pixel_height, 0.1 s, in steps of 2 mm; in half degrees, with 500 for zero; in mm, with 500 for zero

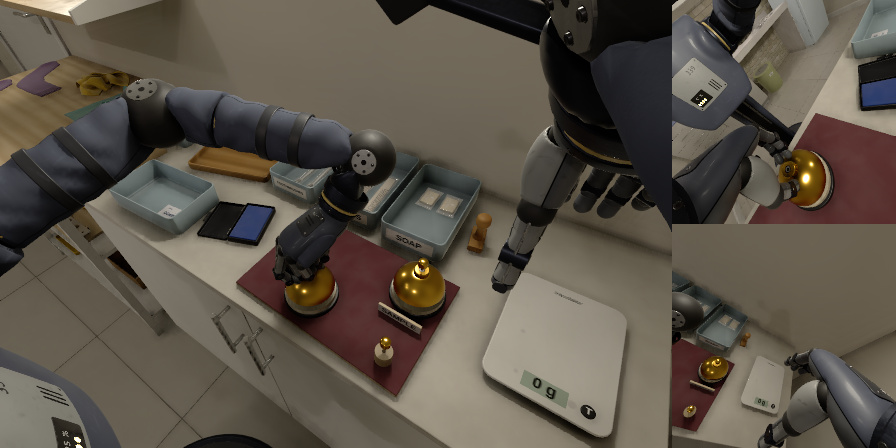R 150 204 184, 0 100 0, 71 0 70, 96, tips 15 -12 123, 21 106 124, 4 106 125, -13 107 122, -28 104 102. L -72 462 348, 0 100 0, 90 0 43, 30, tips 17 -23 125, 24 -69 126, 6 -68 125, -10 -42 57, -22 -41 51. Camera 1409, -4 72 70, 100 5 0

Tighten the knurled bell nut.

R541229602500500500500 L306268473500447500505t500502500i500498500m500496500r500502506l501501505
